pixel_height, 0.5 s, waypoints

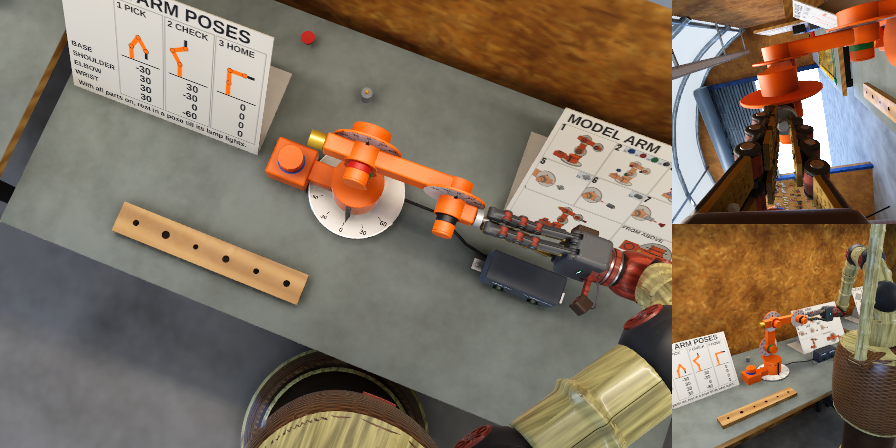R 255 1112 187, -94 -6 34, -11 98 -13, 10. Base. Camera 1417, 0 99 17, 100 0 0

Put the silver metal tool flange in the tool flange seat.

R484221304500500500490 B500500500
